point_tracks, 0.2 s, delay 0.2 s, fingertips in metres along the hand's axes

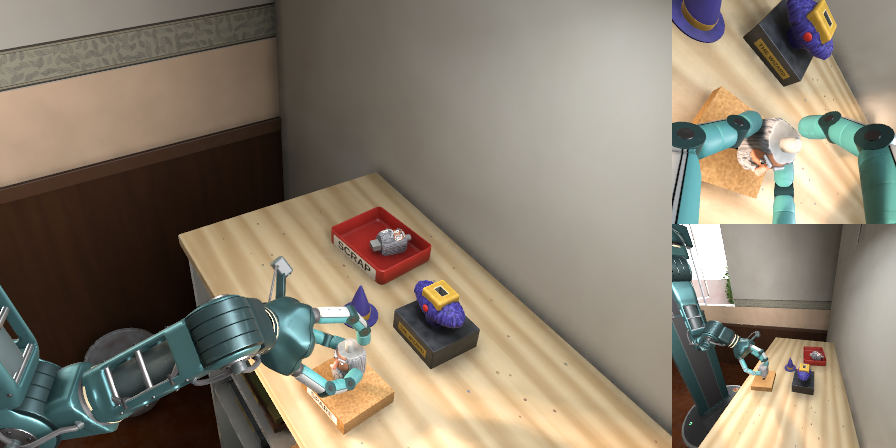R 21 171 851, 77 29 57, 56 14 -82, 40, tips 0 -30 152, 20 11 150, -27 16 152. Camera 752, 1 -79 -62
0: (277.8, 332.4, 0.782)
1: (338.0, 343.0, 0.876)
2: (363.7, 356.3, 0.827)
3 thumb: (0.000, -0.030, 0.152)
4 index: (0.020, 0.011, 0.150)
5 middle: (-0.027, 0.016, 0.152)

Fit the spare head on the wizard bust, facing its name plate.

0: (314.9, 289.5, 0.789)
1: (374.9, 307.0, 0.875)
2: (395.0, 315.6, 0.838)
3 thumb: (0.000, -0.023, 0.150)
5 middle: (-0.019, 0.011, 0.150)
